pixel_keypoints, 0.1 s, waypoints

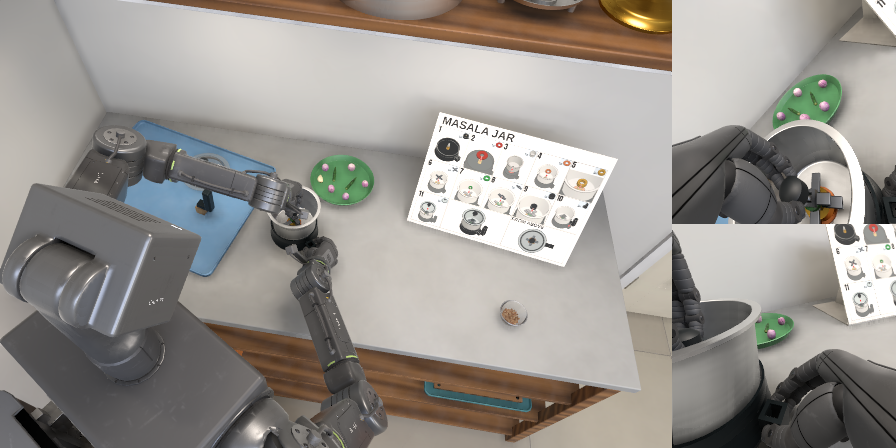R -60 57 1226, -46 -9 89, 80 -48 36, 16, tips 13 23 104, 20 52 106, 6 52 105, -8 36 47, -18 35 43. L -107 -37 1194, -5 55 83, -31 79 -54, 18, tips 12 -23 104, 20 -54 106, 5 -54 105, -9 -36 47, -18 -35 43. Base. Camera 1082, 5 -55 -83

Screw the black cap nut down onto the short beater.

R497542500472535502479529498t503519494i498490497m499493497r500500500l501499501 L455436510454487513458475506t503487496i499508498m500505498r500500500l501501501 B500500500
